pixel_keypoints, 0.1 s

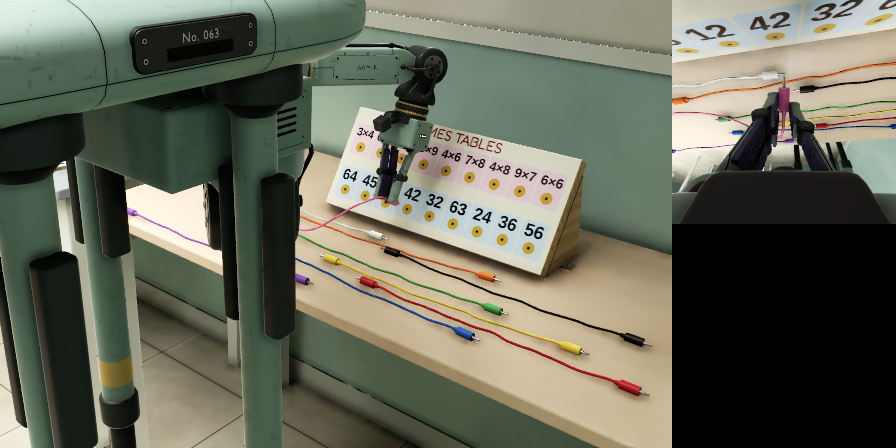R 102 -61 1462, -24 95 20, 68 31 -67, 13. Base. Camera 636, 3 -92 -40

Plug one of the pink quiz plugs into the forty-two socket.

R572366516553455508561458515 B500500500
